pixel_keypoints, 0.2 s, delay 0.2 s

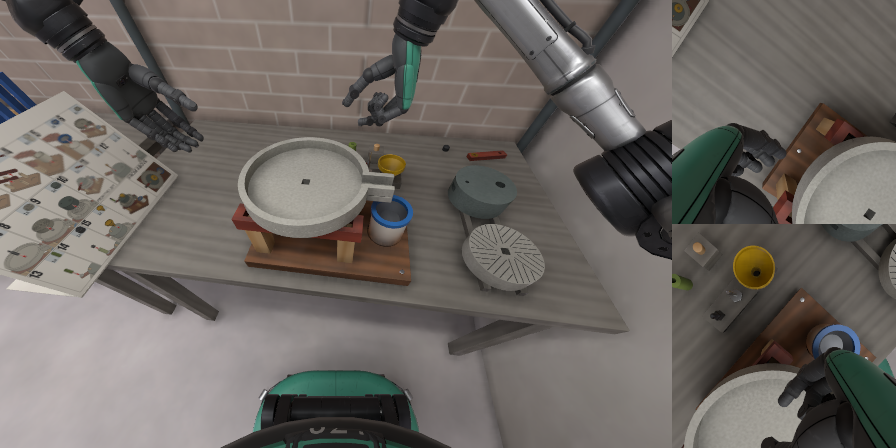R 40 -213 422, -78 30 55, 62 48 63, 19, tips 15 23 125, 15 70 125, 6 44 74, -10 40 66, -21 39 59. L -259 -182 403, 81 50 31, 45 -19 -87, 88, tips 15 5 125, 21 -98 126, 4 -98 125, -13 -99 122, -27 -98 106. Base. Head 0 42. Camera 512, 0 -60 -80

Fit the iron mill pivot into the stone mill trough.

R583266499t500500500i500501501m500500500r500500499l500500500 L282278498352319504359370493t500500500i500500500m500501500r500500500l500499499 B549506561 E501500
